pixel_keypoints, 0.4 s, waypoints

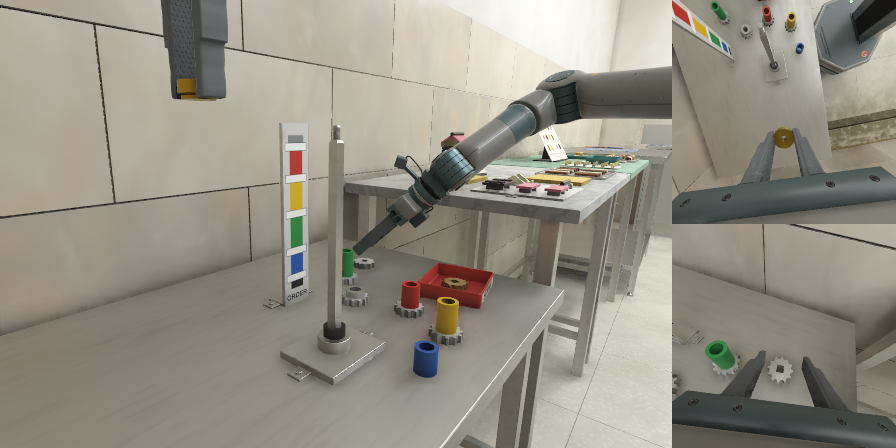R 70 48 950, -64 61 46, 44 -20 88, 67. L -123 -123 359, -1 97 23, 73 16 -66, 33. Base. Camera 318, 1 -97 -23

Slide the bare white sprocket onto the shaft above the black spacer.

R563504506520558506533542505 L353102500368289531357291472 B500500500
